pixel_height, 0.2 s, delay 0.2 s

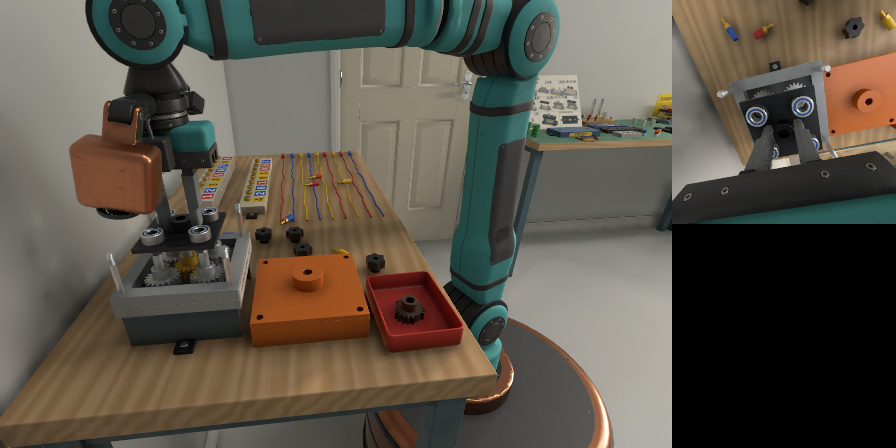R -204 205 427, 0 100 0, 99 0 12, 28. Camera 349, 0 45 89, 100 1 0

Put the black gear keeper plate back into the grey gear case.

R183233120500500500473
